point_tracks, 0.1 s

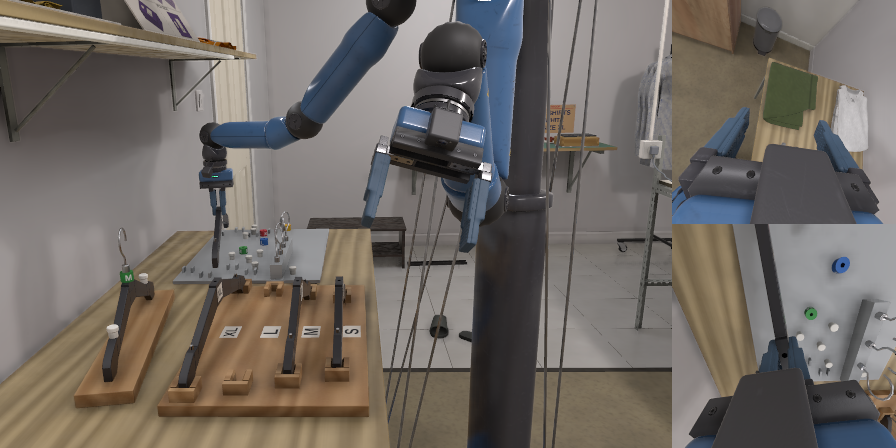R -349 -40 1670, 3 96 26, 99 -6 11, 15. L 86 1 574, -23 90 -38, -97 -25 -1, 94. Base. Camera 528, -2 -97 -25
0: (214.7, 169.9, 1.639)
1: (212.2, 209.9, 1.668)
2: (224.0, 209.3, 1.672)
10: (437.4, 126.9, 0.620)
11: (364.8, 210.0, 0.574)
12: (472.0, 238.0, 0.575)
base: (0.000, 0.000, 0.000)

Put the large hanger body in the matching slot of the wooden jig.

0: (215.1, 159.6, 1.606)
1: (214.7, 200.5, 1.636)
2: (221.7, 200.2, 1.638)
10: (438.1, 127.1, 0.619)
11: (365.4, 210.3, 0.574)
12: (472.6, 238.4, 0.574)
